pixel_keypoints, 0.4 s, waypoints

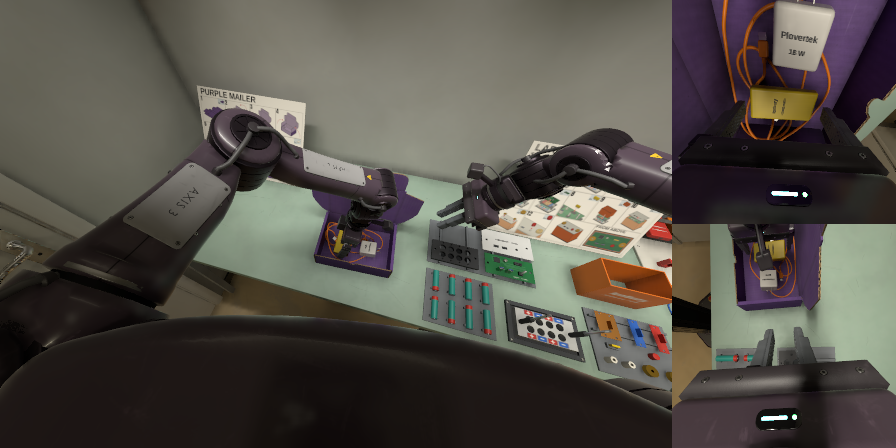R 280 -13 586, -48 36 80, 22 -83 51, 26. L 28 50 736, -24 46 86, -21 84 -51, 103. Base. Head 6 58. Camera 698, 0 -52 -85

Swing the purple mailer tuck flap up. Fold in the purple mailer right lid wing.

R649448503603493498603469505 L510465381503519411508484389 B500500500 E500500
